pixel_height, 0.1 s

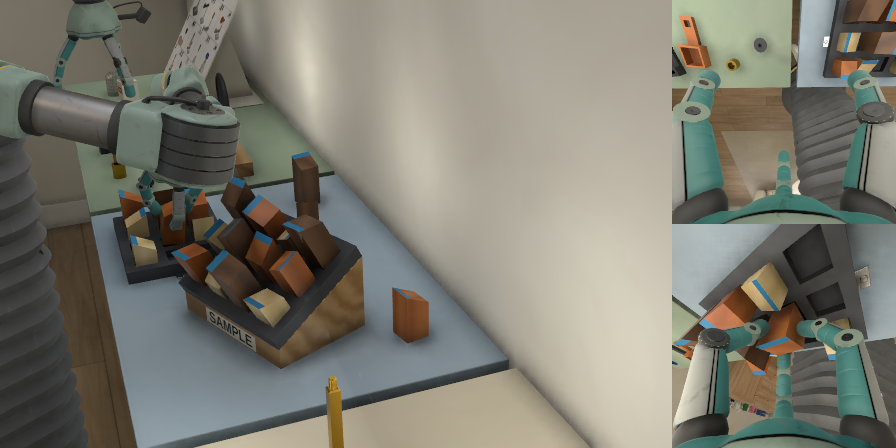R -302 604 1345, -22 93 28, -70 6 -72, 38, tips 0 -28 146, 22 13 146, -24 14 147. L -449 440 1575, 0 100 0, 74 0 -67, 142, tips 0 82 147, 71 -41 147, -71 -41 147. Base. Camera 681, -2 43 90, 100 5 0

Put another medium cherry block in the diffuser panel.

R173214072497500495485t500504499i498499500m504495498 L102082241500500500500 B500500500
